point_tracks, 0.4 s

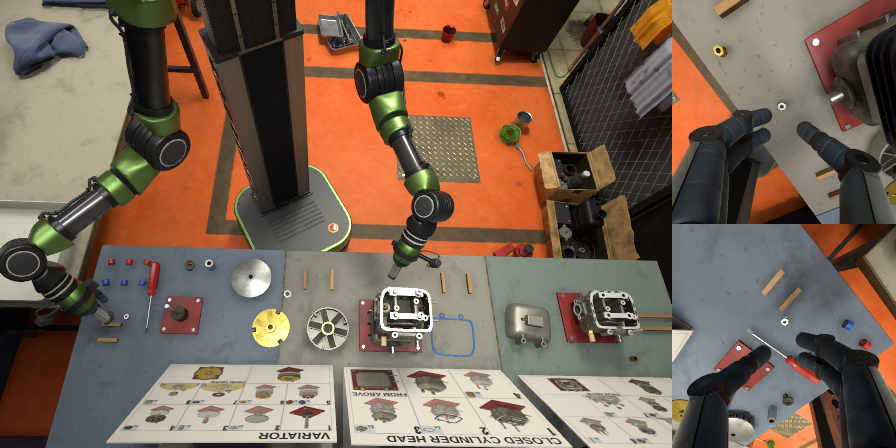R -560 203 924, -4 41 91, -74 -63 25, 25, tips 0 -22 145, 12 20 147, -12 20 147. L 172 114 1038, -3 46 89, -56 72 -40, 25, tips 0 22 145, 12 -21 147, -12 -21 147. Base. Camera 1080, 4 -41 -91
0: (73.9, 295.5, 0.815)
1: (108.4, 313.5, 0.919)
2: (97.3, 300.8, 0.930)
3: (0.000, -0.022, 0.145)
4: (0.012, 0.020, 0.147)
5: (-0.012, 0.020, 0.147)
10: (407.3, 247.3, 0.932)
11: (394.2, 271.7, 1.029)
12: (402.5, 258.8, 1.047)
13: (0.000, 0.022, 0.145)
14: (0.012, -0.021, 0.147)
15: (-0.012, -0.021, 0.147)
base: (0.000, 0.000, 0.000)

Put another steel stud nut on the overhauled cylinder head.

0: (74.0, 295.7, 0.815)
1: (108.5, 313.9, 0.918)
2: (97.2, 300.9, 0.930)
3: (0.000, -0.022, 0.146)
4: (0.012, 0.021, 0.147)
5: (-0.012, 0.021, 0.147)
10: (402.4, 258.3, 0.978)
11: (389.8, 278.5, 1.079)
12: (397.8, 265.8, 1.095)
13: (0.000, 0.022, 0.146)
15: (-0.012, -0.020, 0.147)
